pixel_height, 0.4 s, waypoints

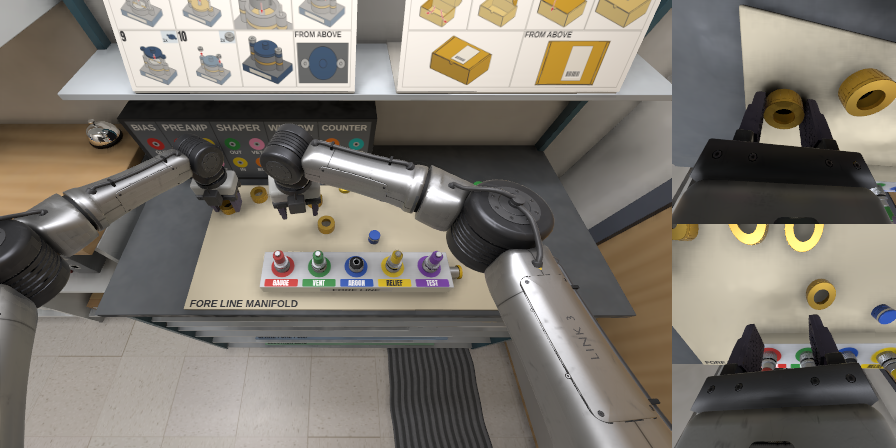R -82 487 338, -2 100 7, 99 1 15, 57. L -288 573 411, 0 100 0, 100 0 0, 44. Base. Head 0 59. Camera 603, 0 85 52, 100 0 0

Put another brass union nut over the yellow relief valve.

R313194058507488500500 L227203030500500500490 B500500500 E500500
